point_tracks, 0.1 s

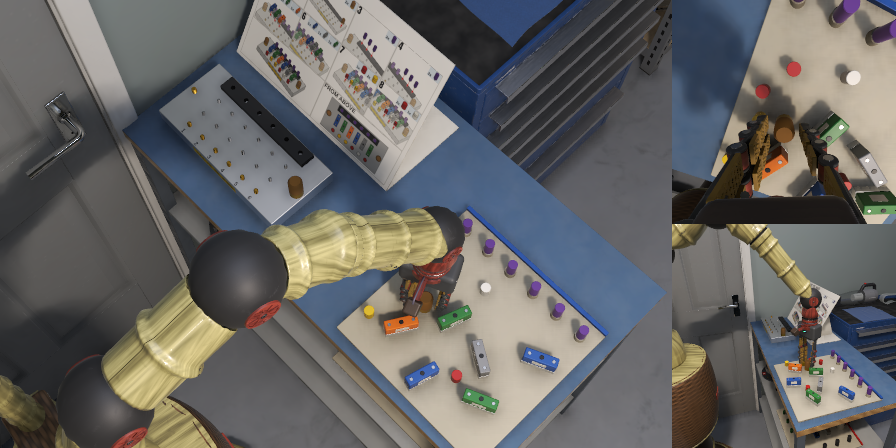R 152 124 1688, 3 39 92, 93 32 -17, 39. Camera 1658, -3 -40 -92
0: (428.8, 271.6, 1.578)
1: (408.2, 290.4, 1.693)
2: (441.2, 302.1, 1.683)

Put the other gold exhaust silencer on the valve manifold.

0: (429.2, 271.7, 1.578)
1: (419.4, 294.3, 1.690)
2: (430.7, 298.3, 1.687)
